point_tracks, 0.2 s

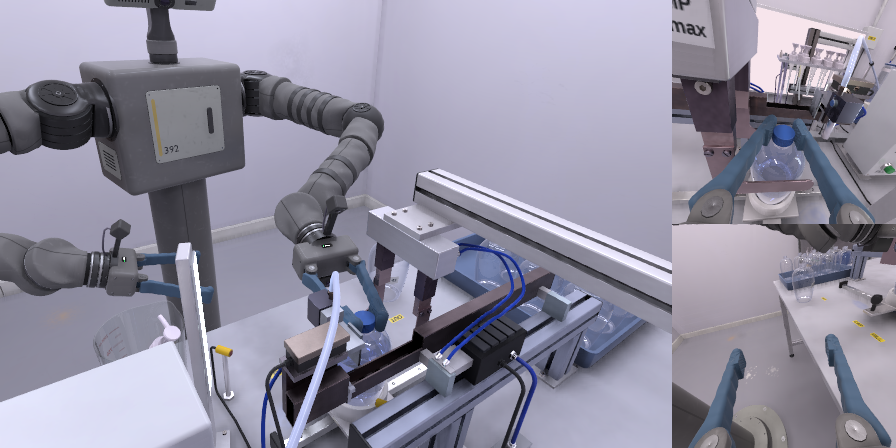R -271 102 819, 84 12 53, 44 43 -79, 124. L 42 134 566, 42 58 -70, -90 16 -42, 24. Camera 564, 5 -89 -45
0: (132.6, 270.7, 0.755)
1: (192.8, 256.7, 0.876)
2: (205.8, 294.9, 0.763)
10: (329.3, 264.1, 0.650)
11: (351.4, 324.6, 0.557)
12: (379.1, 316.5, 0.576)

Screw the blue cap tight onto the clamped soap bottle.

0: (132.7, 270.7, 0.755)
1: (192.8, 256.7, 0.876)
2: (205.9, 294.9, 0.763)
10: (330.5, 263.6, 0.653)
11: (345.9, 325.3, 0.557)
12: (383.9, 314.8, 0.581)
